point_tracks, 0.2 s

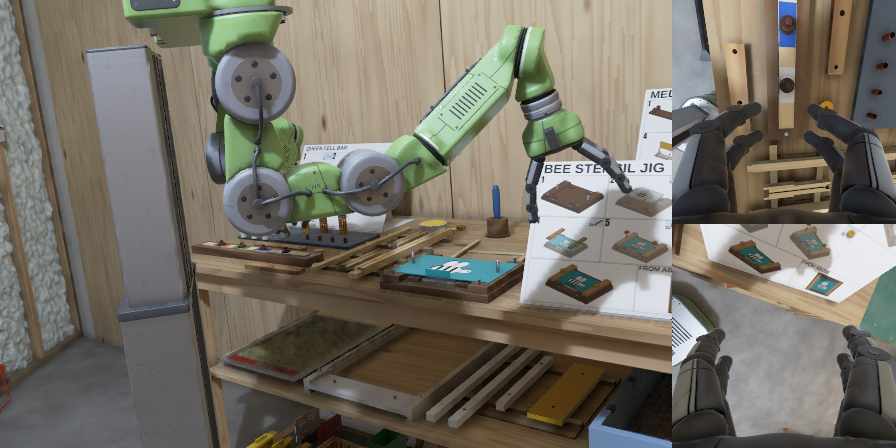R 393 -44 1079, 43 87 24, 86 -32 -40, 126, tips 18 -74 147, 18 74 147, -18 74 147, -18 -74 147. L -121 7 1786, 3 91 41, 63 -33 70, 50, tips 18 33 147, 18 -33 147, -18 -33 147, -18 33 147. Base. Camera 461, -10 -97 -20
0: (550.0, 129.6, 1.051)
1: (531.9, 210.7, 1.108)
2: (622.2, 180.9, 1.050)
3: (0.018, -0.074, 0.147)
4: (0.018, 0.074, 0.147)
5: (-0.018, 0.074, 0.147)
6: (-0.018, -0.074, 0.147)
10: (287.2, 183.7, 1.737)
11: (298.6, 221.1, 1.810)
12: (281.1, 229.9, 1.761)
13: (0.018, 0.033, 0.147)
14: (0.018, -0.033, 0.147)
15: (-0.018, -0.033, 0.147)
16: (-0.018, 0.033, 0.147)
base: (0.000, 0.000, 0.000)

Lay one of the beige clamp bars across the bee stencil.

0: (550.2, 129.6, 1.050)
1: (532.2, 210.8, 1.108)
2: (622.5, 181.0, 1.050)
10: (275.0, 194.1, 1.717)
11: (283.0, 232.7, 1.789)
12: (264.5, 240.0, 1.738)
